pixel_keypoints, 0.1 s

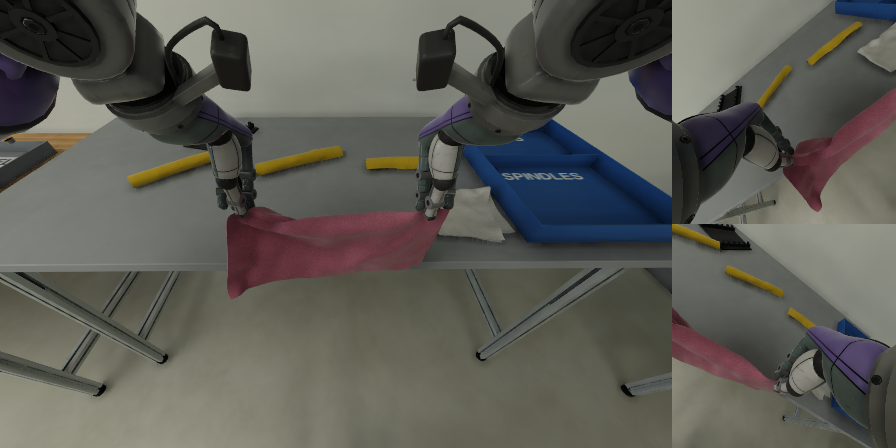R 119 -27 313, 0 80 60, -1 -60 80, 0, tips 14 35 126, 22 48 125, 4 48 126, -13 47 122. L -122 -28 315, 0 80 60, -3 60 -80, 0, tips 15 -38 125, 22 -49 125, 4 -48 125, -12 -47 121. Base. Head 0 46. Camera 1238, 0 -70 -72

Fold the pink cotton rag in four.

R616332504593490482588476497t502514496i499495498m501496498r500501500 L381332504403488489408476491t502486495i498509497m500502499r500500500 B500500500 E500499
